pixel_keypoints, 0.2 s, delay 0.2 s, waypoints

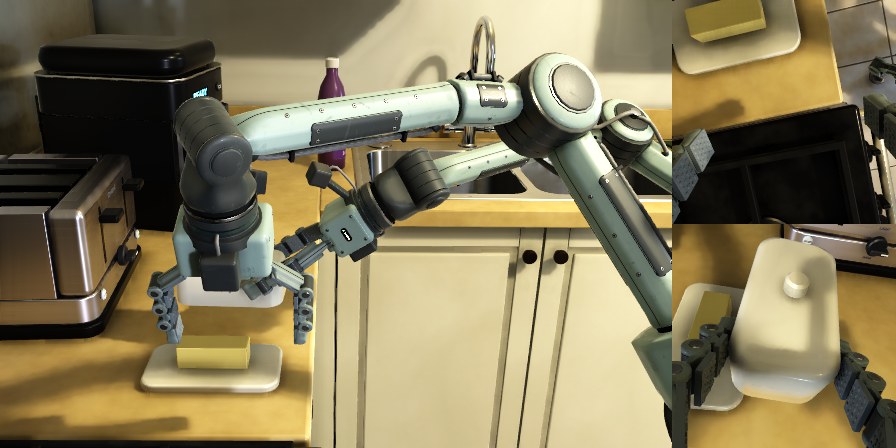R -98 65 912, -84 49 25, 7 -36 93, 74. L -101 116 713, -1 75 66, 100 1 1, 116. Camera 1403, 1 -93 -36

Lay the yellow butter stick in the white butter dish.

R489537433402633430411587427 L391538502467664501337665499
